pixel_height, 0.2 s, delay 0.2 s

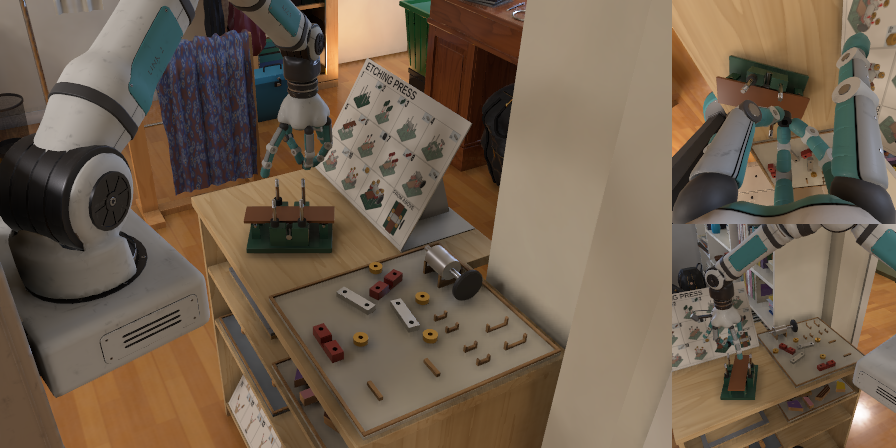R -67 671 1253, 0 100 -1, 77 -1 -64, 12, tips 0 -13 145, 95 -30 143, 8 12 145, -8 11 146, -90 -29 145. Base. Camera 842, 0 55 83, 100 1 0

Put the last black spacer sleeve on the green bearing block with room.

R302168147500501500488t500514491i505498496m491491493r509490493l500500500
